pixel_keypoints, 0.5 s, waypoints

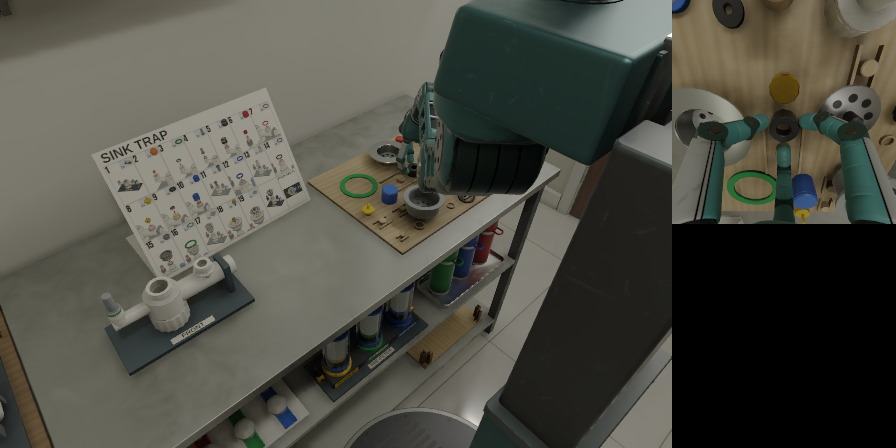R 211 -160 1264, 1 74 68, 18 66 -73, 43, tips 0 -29 152, 26 15 152, -26 15 152. Base. Camera 783, -2 -73 -68

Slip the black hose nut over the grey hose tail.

R581357504573405502579423506t500503500i497498500m503498500 B500500500
